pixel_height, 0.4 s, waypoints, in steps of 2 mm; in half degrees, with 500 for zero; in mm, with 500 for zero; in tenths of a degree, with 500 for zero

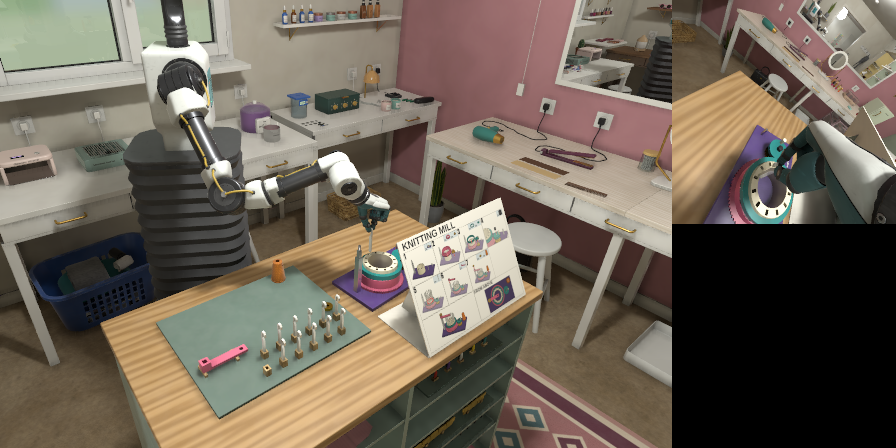R 119 695 1174, 6 100 3, 78 -6 62, 0, tips 15 39 124, 16 54 125, 7 45 62, -10 43 56, -22 41 51. Base. Camera 1672, 1 51 86, 100 -2 0

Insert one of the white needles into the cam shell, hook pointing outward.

R370228486500500500500t501509497i501492497m500500500r500500500l500500500 B499500499
